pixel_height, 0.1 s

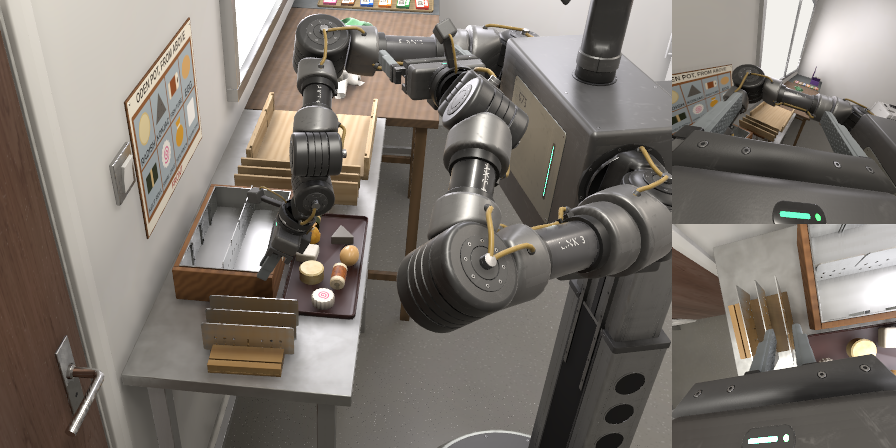R -125 915 1125, -45 89 3, 7 0 100, 24. L 139 472 1110, -25 7 97, 97 2 25, 110. Base. Camera 1068, 1 58 81, 100 -1 0

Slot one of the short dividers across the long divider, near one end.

R264269147 L420055596 B500500500
